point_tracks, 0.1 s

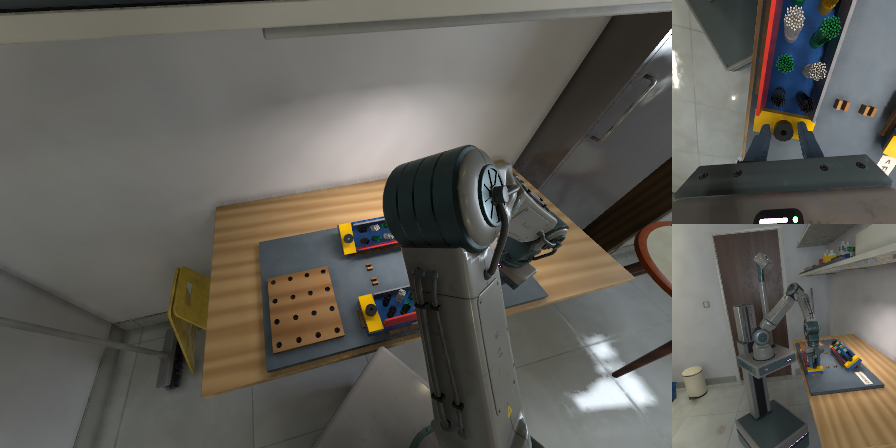R 386 148 651, 1 63 77, -52 -66 55, 38. Base. Head 40 50. Camera 670, 0 -64 -77
0: (507.9, 255.3, 0.558)
1: (493.3, 289.0, 0.635)
2: (474.5, 271.4, 0.667)
base: (0.000, 0.000, 0.000)
head: (0.699, 0.877)

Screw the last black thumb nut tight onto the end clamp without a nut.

0: (512.6, 250.8, 0.543)
1: (496.5, 285.9, 0.620)
2: (477.3, 268.0, 0.652)
